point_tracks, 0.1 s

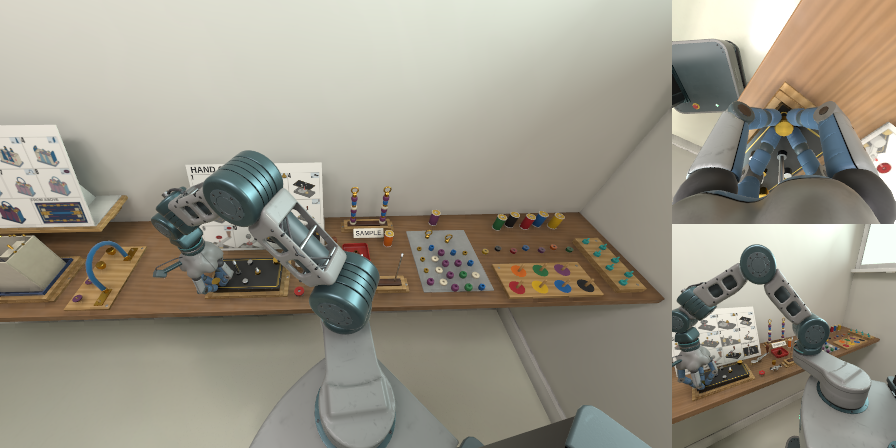R -359 171 806, 4 69 72, 9 -72 69, 18, tips 0 -18 156, 18 0 156, 0 18 157, -18 0 157. Base. Head -43 45. Camera 741, 0 -71 -71
0: (198.9, 255.8, 0.719)
1: (212.5, 285.7, 0.793)
2: (217.4, 274.8, 0.819)
3: (0.000, -0.018, 0.156)
4: (0.018, 0.000, 0.156)
5: (0.000, 0.018, 0.157)
6: (-0.018, 0.000, 0.157)
base: (0.000, 0.000, 0.000)
head: (-0.753, 0.785)

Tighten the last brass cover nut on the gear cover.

0: (198.7, 255.6, 0.719)
1: (212.0, 282.5, 0.799)
2: (217.9, 276.8, 0.812)
3: (0.000, 0.003, 0.144)
4: (-0.013, 0.000, 0.134)
5: (0.000, -0.014, 0.134)
6: (0.015, 0.000, 0.134)
